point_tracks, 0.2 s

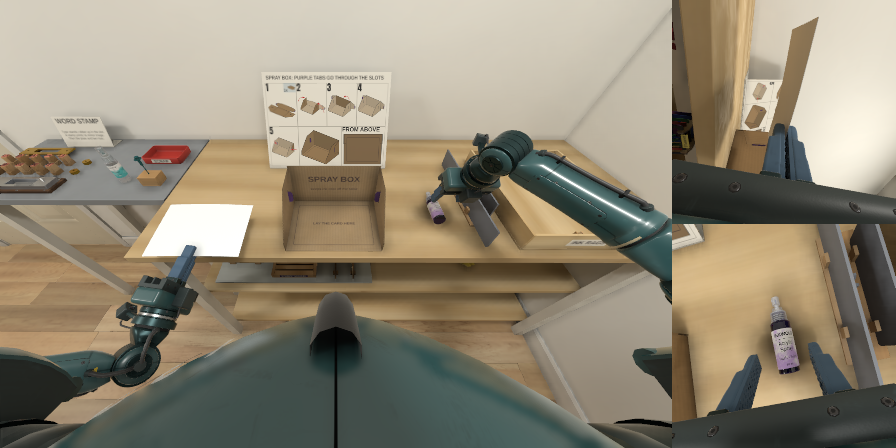R 295 -71 597, 0 25 97, 100 0 0, 55. L -317 61 492, 13 -85 51, 0 -51 -86, 2. Base. Head 0 49. Camera 1266, 0 -66 -75
0: (473.4, 175.7, 0.481)
1: (432.1, 196.3, 0.597)
2: (460.5, 196.3, 0.597)
10: (160.9, 308.3, 0.431)
11: (187.1, 249.0, 0.483)
12: (192.5, 253.1, 0.502)
base: (0.000, 0.000, 0.000)
head: (0.000, 0.849)

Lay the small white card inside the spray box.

10: (162.0, 298.9, 0.411)
11: (186.3, 236.6, 0.455)
12: (191.9, 240.3, 0.473)
head: (0.000, 0.846)
